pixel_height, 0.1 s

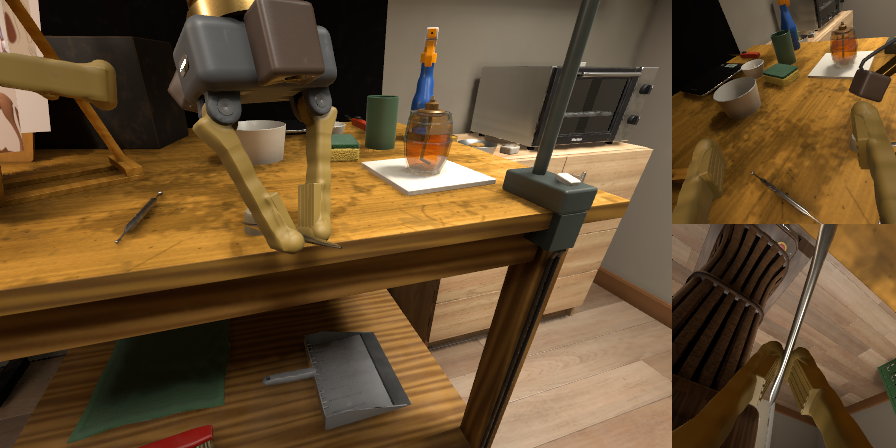R -25 98 189, 21 94 -26, 79 0 62, 4. L -210 10 266, 57 22 79, 81 0 -59, 100. Camera 152, 0 45 89, 100 0 0

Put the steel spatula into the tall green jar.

R286235054500500500496
